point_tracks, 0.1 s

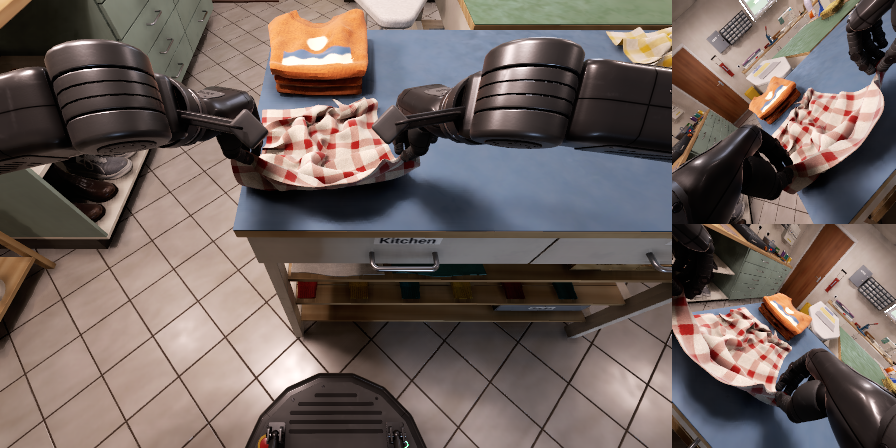R 103 -106 472, -3 42 91, -24 -88 40, 0, tips 16 43 122, 21 57 125, 4 55 124, -13 52 122, -28 54 109. L -128 -102 469, 3 42 90, -25 88 -40, 0, tips 16 -43 122, 21 -57 125, 4 -57 124, -12 -53 122, -27 -55 109. Base. Head 0 52. Camera 1303, 0 -54 -84
0: (428.8, 84.9, 0.363)
1: (407.0, 156.6, 0.468)
2: (402.5, 145.9, 0.476)
3: (0.016, 0.043, 0.122)
4: (0.021, 0.057, 0.125)
5: (0.004, 0.055, 0.124)
6: (-0.013, 0.052, 0.122)
7: (-0.028, 0.054, 0.109)
10: (217.8, 87.5, 0.360)
11: (245.1, 159.1, 0.465)
12: (250.0, 148.3, 0.473)
13: (0.016, -0.043, 0.122)
14: (0.021, -0.057, 0.125)
15: (0.004, -0.057, 0.124)
16: (-0.012, -0.053, 0.122)
17: (-0.027, -0.055, 0.109)
base: (0.000, 0.000, 0.000)
head: (-0.002, 0.901)

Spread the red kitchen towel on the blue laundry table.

0: (445.9, 62.2, 0.344)
1: (418.2, 140.5, 0.450)
2: (413.6, 129.4, 0.458)
3: (0.017, 0.049, 0.120)
4: (0.021, 0.052, 0.123)
5: (0.005, 0.054, 0.124)
10: (212.4, 64.2, 0.342)
11: (242.6, 142.5, 0.448)
12: (247.5, 131.3, 0.456)
13: (0.016, -0.048, 0.120)
14: (0.021, -0.050, 0.123)
15: (0.004, -0.056, 0.124)
16: (-0.012, -0.054, 0.122)
